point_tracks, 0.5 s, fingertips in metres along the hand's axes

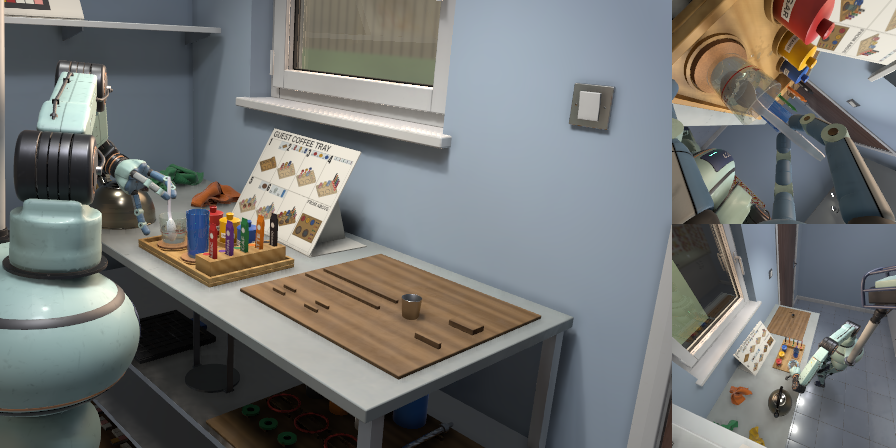R -426 -67 1684, 83 50 -23, 43 -85 -29, 77, tips 0 -110 128, 13 7 148, -13 7 148. Base. Camera 560, 5 -96 -28
0: (129.4, 173.3, 1.713)
1: (158.7, 213.0, 1.698)
2: (172.7, 179.5, 1.670)
3 thumb: (0.000, -0.110, 0.128)
4 index: (0.013, 0.007, 0.148)
5 middle: (-0.013, 0.007, 0.148)
base: (0.000, 0.000, 0.000)

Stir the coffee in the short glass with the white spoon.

0: (135.9, 174.3, 1.705)
1: (165.6, 213.8, 1.691)
2: (179.4, 181.0, 1.663)
4 index: (0.012, 0.007, 0.147)
5 middle: (-0.011, 0.007, 0.148)
